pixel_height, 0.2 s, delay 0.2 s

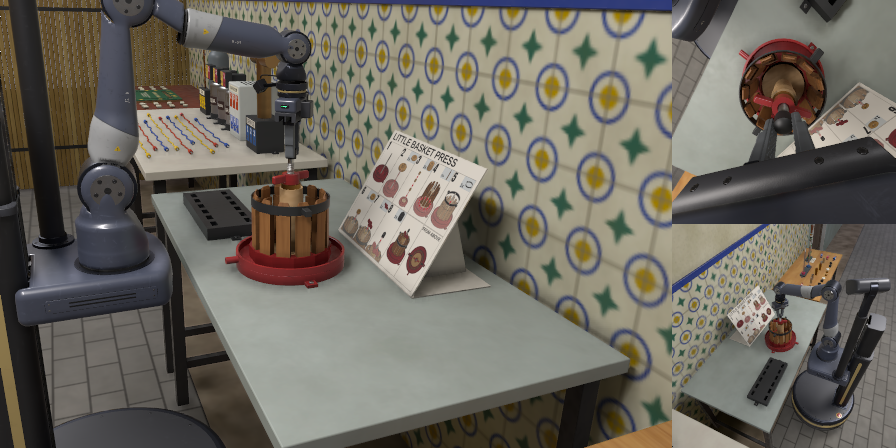R -90 313 1385, 0 100 0, 20 -1 98, 23. Base. Camera 587, 1 33 94, 100 -3 0

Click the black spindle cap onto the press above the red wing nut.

R291160250499500500489 B500500500
